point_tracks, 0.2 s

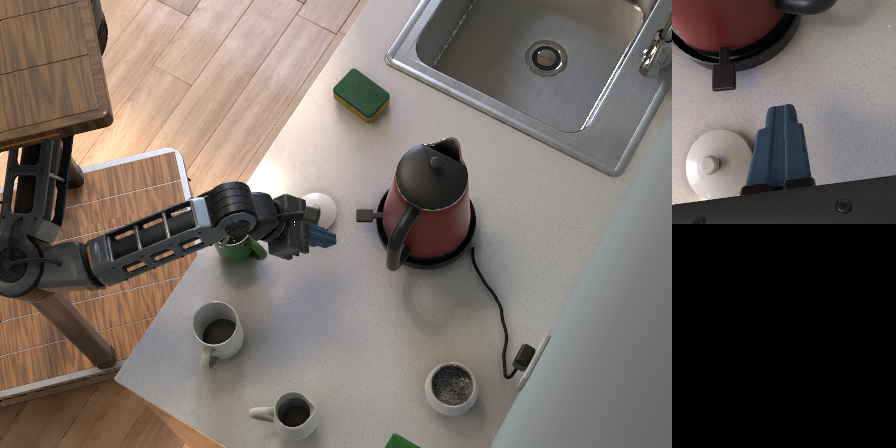R -17 27 1802, 66 23 72, 7 93 -37, 0. Camera 1777, -3 -36 -93
0: (277.0, 222.8, 1.716)
1: (324.7, 233.4, 1.805)
2: (325.5, 244.2, 1.798)

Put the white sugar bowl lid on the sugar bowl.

0: (277.1, 222.8, 1.715)
1: (324.7, 233.3, 1.805)
2: (325.5, 244.3, 1.798)
